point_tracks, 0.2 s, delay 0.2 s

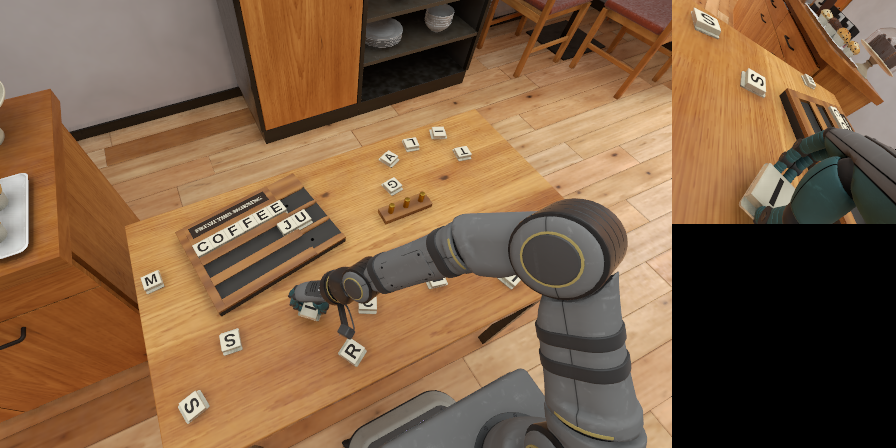R -55 180 785, 0 55 84, -95 -25 16, 31, tips 13 17 104, 20 60 105, 6 61 105. Base. Camera 794, 0 -55 -84
0: (305.7, 283.9, 0.684)
1: (320.6, 310.3, 0.781)
2: (298.1, 303.3, 0.789)
3: (0.013, 0.017, 0.104)
4: (0.020, 0.060, 0.105)
5: (0.006, 0.061, 0.105)
base: (0.000, 0.000, 0.000)

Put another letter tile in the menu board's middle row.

0: (308.7, 230.7, 0.726)
1: (318.4, 262.8, 0.821)
2: (305.1, 255.1, 0.832)
3: (0.014, 0.032, 0.101)
4: (0.019, 0.052, 0.103)
5: (0.005, 0.053, 0.103)
